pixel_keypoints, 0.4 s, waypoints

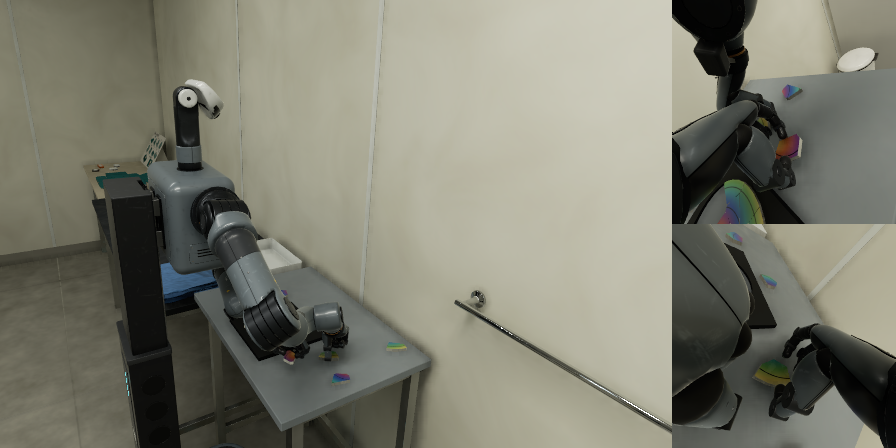R -12 396 1360, -4 94 34, 29 -32 90, 26, tips 17 17 108, 27 76 109, 6 43 75, -13 40 67. L -133 390 1310, -4 94 35, -100 -5 1, 14, tips 16 -24 108, 26 -66 110, 6 -45 66, -14 -43 58. Base. Camera 854, 4 -94 -34

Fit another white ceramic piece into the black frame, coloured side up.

R497640500493697497497683503t501499500i500501500m500500500r500500499 L461624545459673548462678538t504483493i499518490m500500499r500500500
